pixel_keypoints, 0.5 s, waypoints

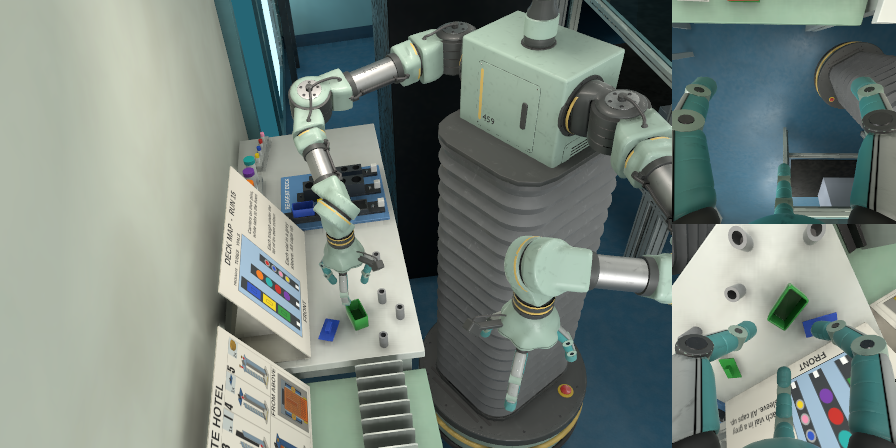R 27 143 1364, 11 73 68, -90 37 -25, 66, tips 0 -41 147, 35 21 147, -35 20 147. L 310 230 987, 11 73 68, -57 -51 64, 142, tips 0 82 147, 71 -41 147, -71 -41 147. Base. Camera 1136, -11 -73 -67

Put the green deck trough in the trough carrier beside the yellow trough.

R511561505533604503496623506t500500500i500500500m500500500 L691636500 B500500500
